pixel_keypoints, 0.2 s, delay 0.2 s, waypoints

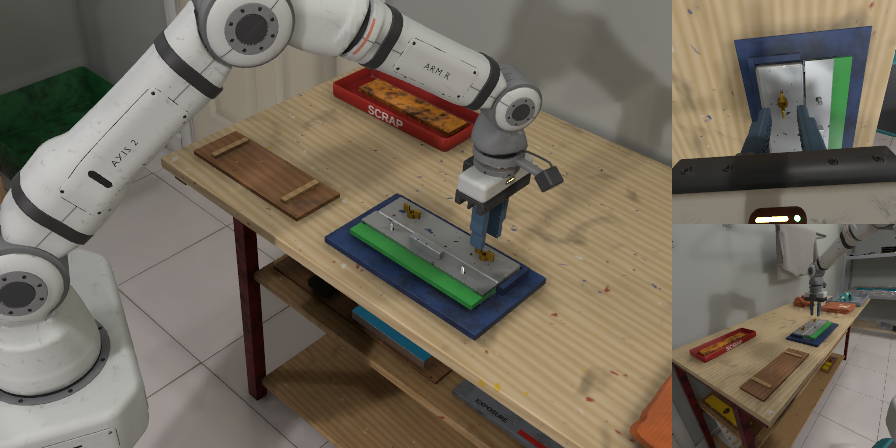R 217 14 1191, -1 79 62, -72 43 -55, 28. Base. Camera 1586, 1 -79 -62

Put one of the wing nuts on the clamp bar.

R657430511658519510638540511 B500500500
